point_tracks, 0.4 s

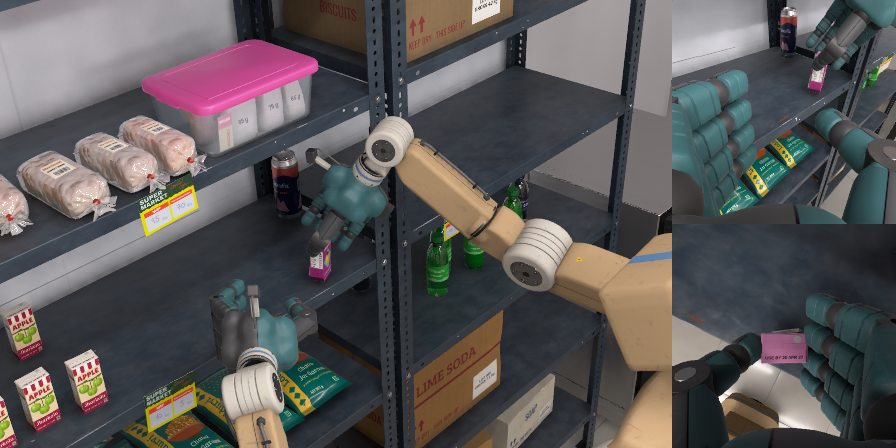R -27 25 1777, -46 64 62, 35 -51 79, 38, tips 0 -33 180, 43 31 183, 14 31 183, -14 31 183, -43 31 183. L -118 145 1535, 0 -36 93, 100 -7 -2, 64, tips 0 46 180, 43 -44 183, 14 -44 183, -14 -44 183, -43 -44 183. Camera 2299, -6 -85 -52
0: (350.2, 195.2, 1.703)
1: (315.9, 243.7, 1.754)
2: (326.6, 228.2, 1.800)
3: (0.000, -0.033, 0.180)
4: (0.043, 0.031, 0.183)
5: (0.014, 0.031, 0.183)
6: (-0.014, 0.031, 0.183)
7: (-0.043, 0.031, 0.183)
10: (259.6, 343.9, 1.423)
11: (289.6, 307.9, 1.535)
12: (239.9, 311.3, 1.536)
13: (0.000, 0.046, 0.180)
14: (0.043, -0.044, 0.183)
15: (0.014, -0.044, 0.183)
16: (-0.014, -0.044, 0.183)
17: (-0.043, -0.044, 0.183)

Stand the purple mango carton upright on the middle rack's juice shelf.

0: (352.5, 195.5, 1.706)
1: (313.3, 232.7, 1.772)
2: (323.9, 221.8, 1.803)
3: (0.000, -0.015, 0.174)
4: (0.043, 0.022, 0.181)
5: (0.014, 0.022, 0.181)
6: (-0.014, 0.022, 0.181)
7: (-0.043, 0.022, 0.181)
10: (259.7, 343.9, 1.423)
11: (289.9, 307.9, 1.534)
12: (239.7, 311.3, 1.536)
